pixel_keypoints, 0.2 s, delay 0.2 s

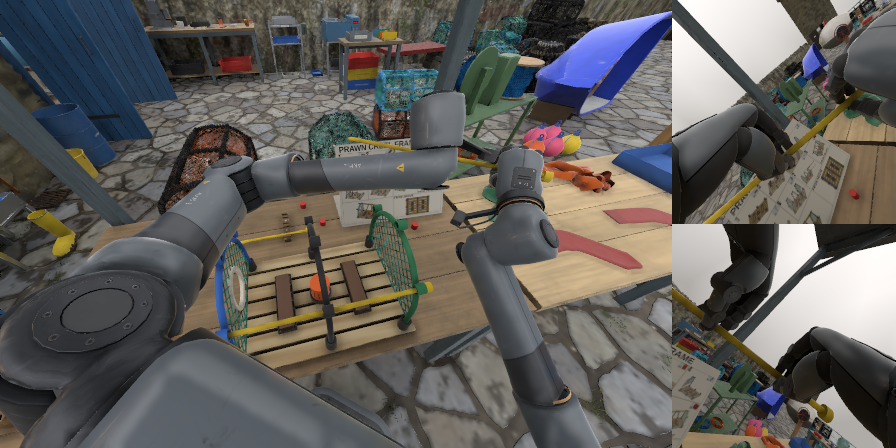R 356 -127 495, 35 -26 90, 13 -94 -32, 5, tips 17 35 124, 24 56 124, 6 55 125, -13 54 122. L 244 -166 527, 17 35 92, -46 85 -23, 5, tips 17 -35 123, 24 -57 125, 6 -55 124, -13 -52 121. Base. Camera 657, 0 -67 -74

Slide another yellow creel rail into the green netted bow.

R679416499658419497661406502t503521492i499490496m500493497r500496498 L618332499601398501604390498t499496498i500504499m500502499r500502500 B500500500
